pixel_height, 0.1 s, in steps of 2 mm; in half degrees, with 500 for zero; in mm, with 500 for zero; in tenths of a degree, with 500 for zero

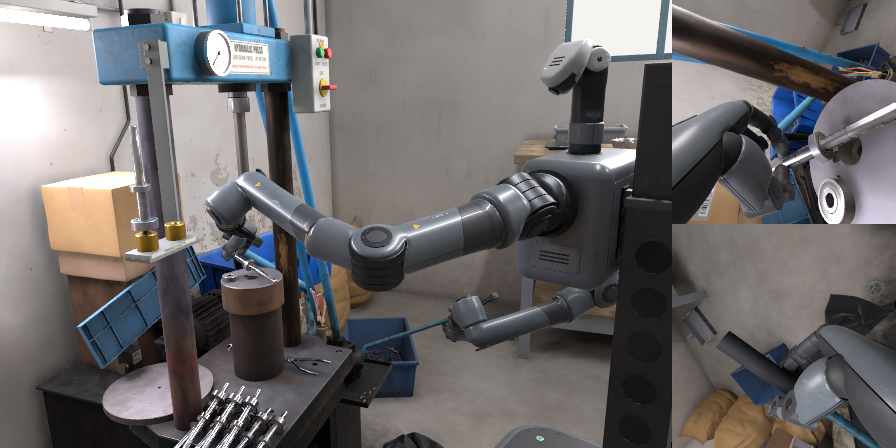R 322 654 1467, -17 0 98, 20 98 4, 15, tips 17 30 124, 24 58 124, 6 64 125, -14 64 121. L -256 369 1212, -42 84 33, -36 18 -91, 0, tips 16 -35 107, 25 -55 110, 6 -45 63, -14 -43 56. Base. Camera 1168, -1 24 97, 100 4 0

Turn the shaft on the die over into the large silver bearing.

R452315256500500500502t500501499i501505501m500500500r500500500 L237260391498523496500t502493497i499509494m500500500r500500500 B500500500
